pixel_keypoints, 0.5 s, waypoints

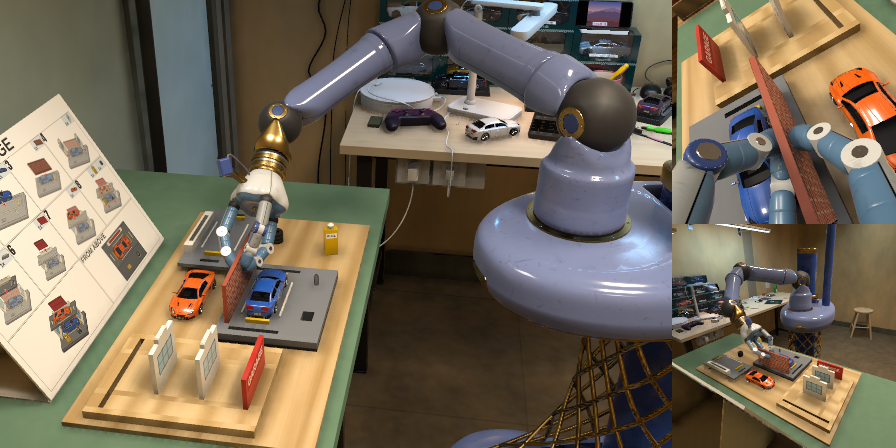R -139 56 1152, -19 89 -42, -43 31 85, 2, tips 0 -8 145, 11 6 147, -6 2 145. Base. Camera 684, 0 -87 -49

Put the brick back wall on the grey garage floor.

R426451500411549495404559505t500492500i506503500m491505500 B500500500
